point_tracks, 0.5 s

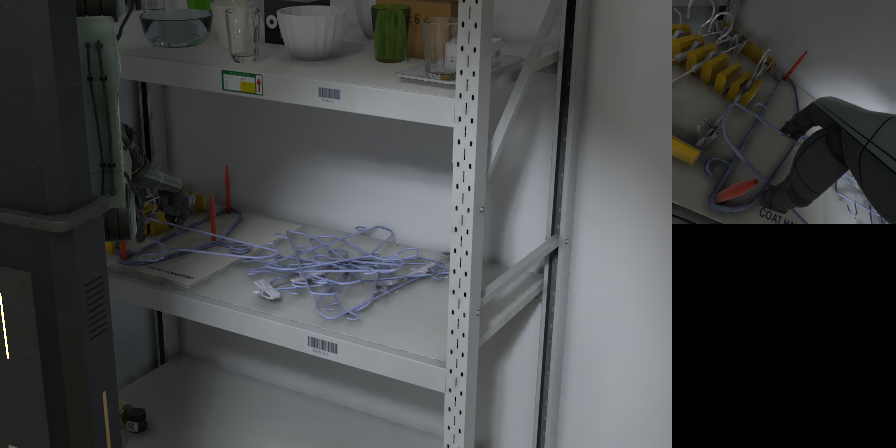R -395 8 2356, 2 94 33, 58 -28 76, 90, tips 19 4 149, 30 113 153, 8 113 150, -13 52 68. Base. Camera 901, -1 -94 -35
0: (152.2, 174.8, 2.316)
1: (138.5, 233.9, 2.314)
2: (173.7, 219.8, 2.398)
3: (0.019, 0.004, 0.149)
4: (0.030, 0.113, 0.153)
5: (0.008, 0.113, 0.150)
6: (-0.013, 0.052, 0.068)
base: (0.000, 0.000, 0.000)

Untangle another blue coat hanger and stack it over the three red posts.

0: (147.8, 171.0, 2.318)
1: (136.6, 229.0, 2.322)
2: (167.2, 217.0, 2.394)
3: (0.019, 0.025, 0.149)
4: (0.030, 0.108, 0.153)
5: (0.008, 0.097, 0.149)
